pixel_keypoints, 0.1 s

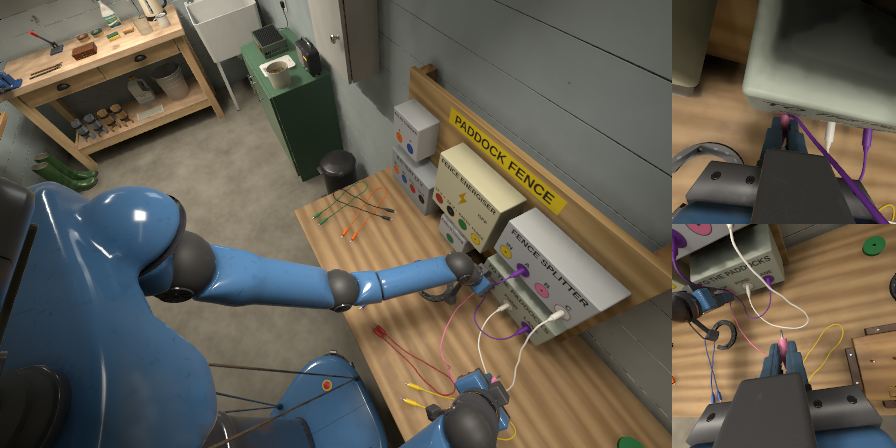R 330 347 661, 54 11 83, 43 81 -40, 11. L 457 191 940, 63 36 68, 38 62 -69, 11. Base. Camera 1024, -15 -54 -83

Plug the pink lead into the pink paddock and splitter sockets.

R642768501648730497654744504 L631577504647595508643588500 B500500500
